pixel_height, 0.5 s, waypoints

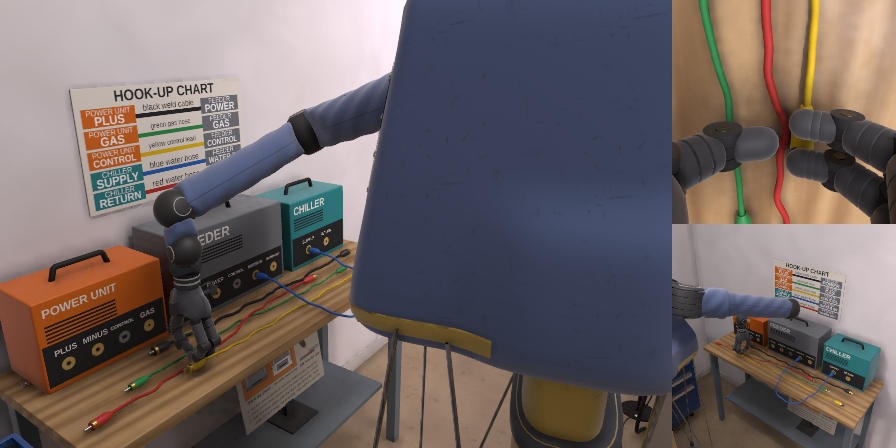R -347 690 1109, -2 100 -2, 80 0 -59, 6, tips 0 -15 158, 15 13 160, -15 13 159. Base. Camera 719, 0 31 95, 100 1 0

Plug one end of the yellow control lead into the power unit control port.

R193358016500500500499t500501500i500500501m500501500 B500500500
